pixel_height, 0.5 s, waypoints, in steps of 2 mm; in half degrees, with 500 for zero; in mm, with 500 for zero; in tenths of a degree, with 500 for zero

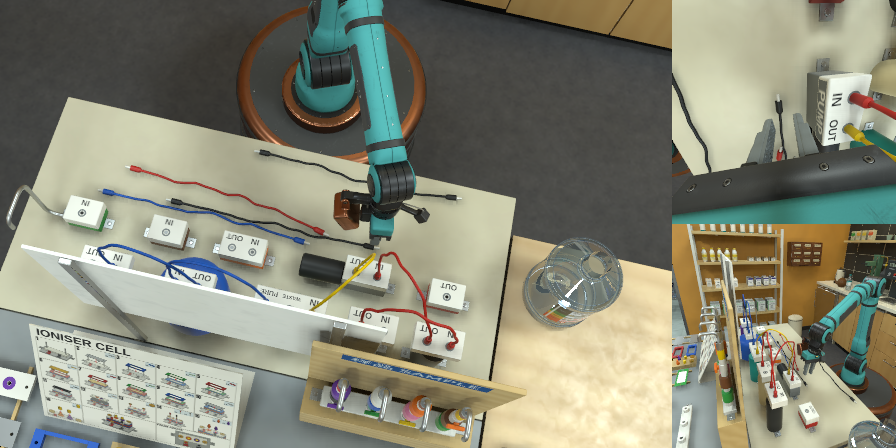R 175 1623 544, -5 98 -17, -5 -17 -98, 27. Base. Camera 2494, 5 94 33, 100 -5 0

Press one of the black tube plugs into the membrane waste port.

R367238416505513476500 B500500500
